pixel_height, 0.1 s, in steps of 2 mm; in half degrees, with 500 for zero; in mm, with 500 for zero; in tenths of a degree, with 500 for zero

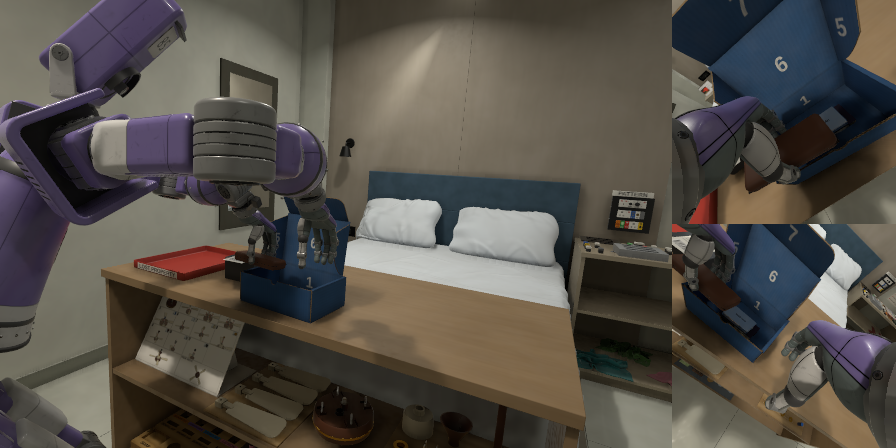R -43 210 823, -3 100 -8, 40 8 91, 68, tips 15 5 125, 21 88 125, 4 88 125, -12 89 122. L -192 264 1022, -5 100 -7, -55 -8 -83, 51, tips 15 -12 124, 21 -78 126, 4 -78 125, -13 -78 121. Base. Camera 1192, 1 15 99, 100 -6 0

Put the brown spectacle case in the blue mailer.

R311259491500500500501t500500500i500500500m500500500r500500499 L277263459502500497485t500481497i500511499m500506499r500502500 B500500500
